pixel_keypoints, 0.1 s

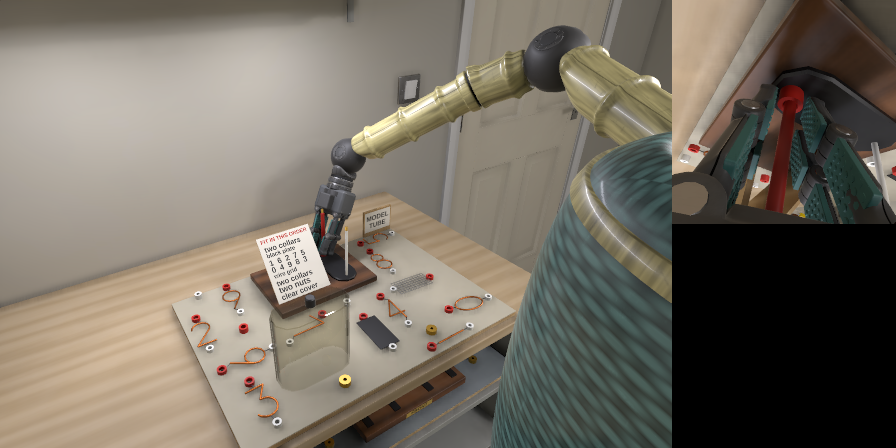R -36 55 1102, -29 95 7, 79 28 -54, 23. Base. Camera 648, -2 -87 -49

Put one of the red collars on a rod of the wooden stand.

R498463500474526506495538494 B500500500
